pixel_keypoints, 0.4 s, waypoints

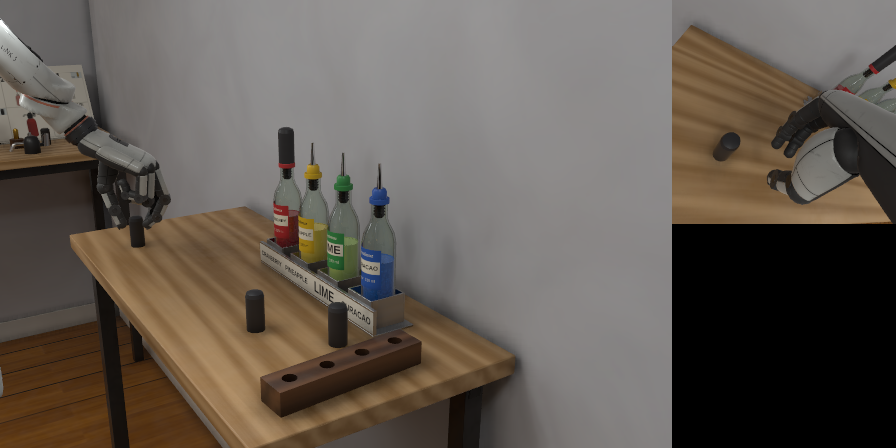R -410 -11 1441, 1 95 30, 98 -7 19, 32, tips 20 40 177, 36 94 180, 9 92 178, -14 56 91, -30 56 82. Base. Camera 507, -1 -95 -30

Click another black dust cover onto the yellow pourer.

R293389523282476521315473523t500491500i498508498m500510500r499501503l500500503 B500500501
